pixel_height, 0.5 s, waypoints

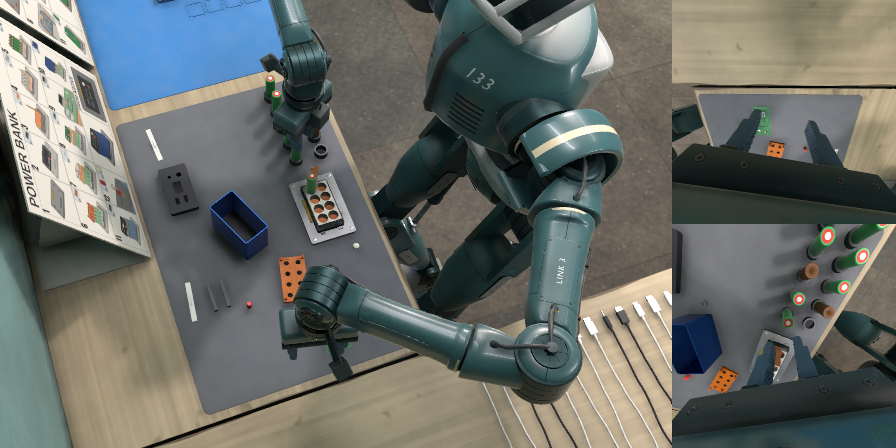R 13 1323 877, 1 100 0, 55 -1 83, 26. L 41 1295 472, 0 100 0, -99 0 -14, 62. Base. Camera 1432, 5 88 47, 100 -6 0

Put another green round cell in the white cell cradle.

R298133097500482500500 L316348137 B500500500
